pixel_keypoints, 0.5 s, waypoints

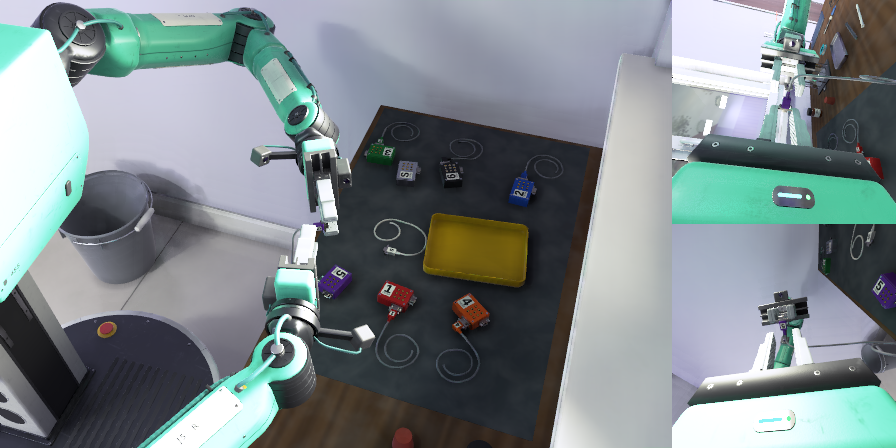R -38 25 982, 12 -74 67, 4 68 74, 26. L -9 -5 1008, 15 73 -67, 4 67 74, 19. Camera 941, -4 -67 -74

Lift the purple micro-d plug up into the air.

R463609514474495515476524511 L482412501493500494492486508
